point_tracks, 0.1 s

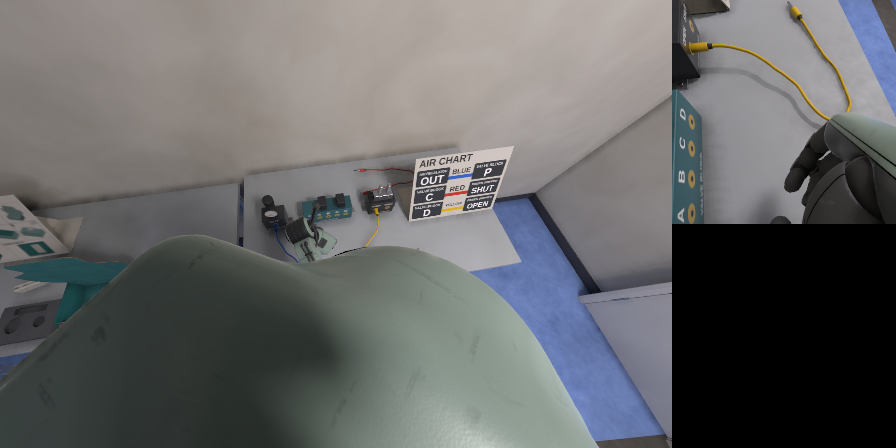R -71 43 925, -30 -12 95, 79 53 32, 15, tips 22 32 129, 23 80 131, 8 52 89, -13 48 80. Base. Camera 1801, 0 -44 -90
0: (325.5, 238.9, 0.811)
1: (314.4, 231.3, 0.919)
2: (321.3, 235.7, 0.930)
3: (0.022, 0.032, 0.129)
4: (0.023, 0.080, 0.131)
5: (0.008, 0.052, 0.089)
6: (-0.013, 0.048, 0.080)
base: (0.000, 0.000, 0.000)

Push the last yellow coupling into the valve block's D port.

0: (338.7, 241.7, 0.809)
1: (330.0, 233.1, 0.922)
2: (336.3, 238.3, 0.930)
4: (0.023, 0.080, 0.130)
5: (0.008, 0.053, 0.089)
